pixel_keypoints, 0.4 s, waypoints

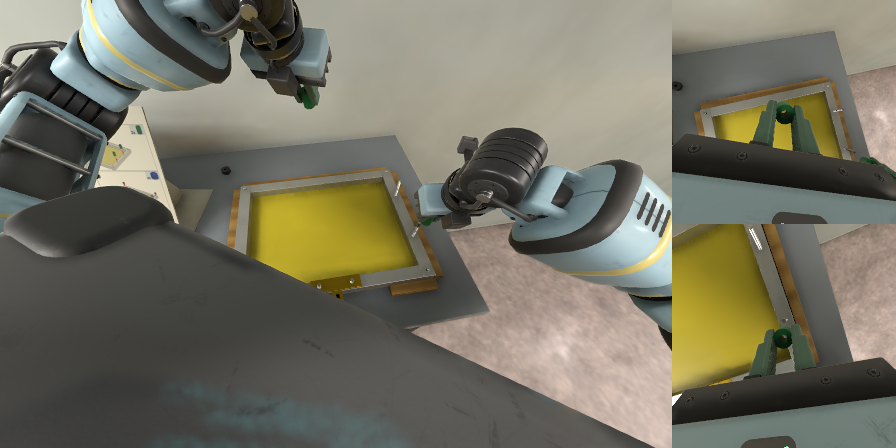R 196 -16 470, 0 24 97, 100 -4 1, 19. L -53 -233 408, 15 0 99, 96 22 -15, 19. Base. Head 25 55. Camera 508, 0 -57 -82

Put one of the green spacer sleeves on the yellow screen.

R621461510586490507596489507 L444229500475309503465306496 B500500500
